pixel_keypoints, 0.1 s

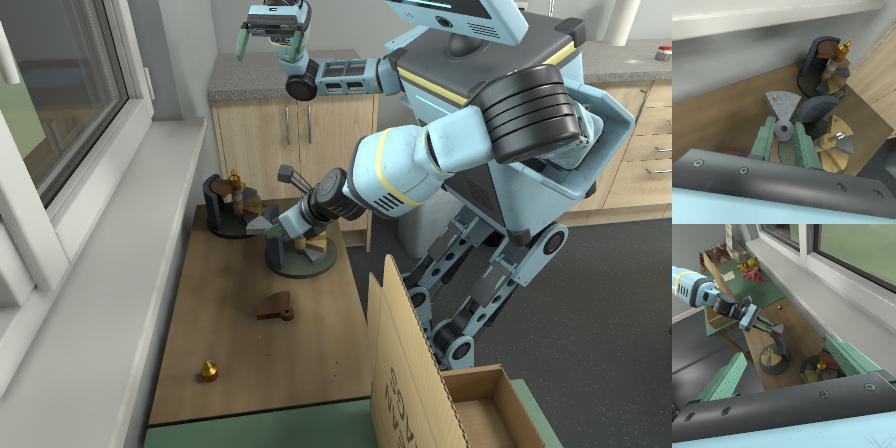R -153 -368 954, -15 93 -34, -98 -10 16, 110. L -119 9 879, -64 28 72, 57 -46 68, 25. Base. Camera 639, 0 -83 -56

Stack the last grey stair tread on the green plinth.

R440185500 L477470495449491493442498514
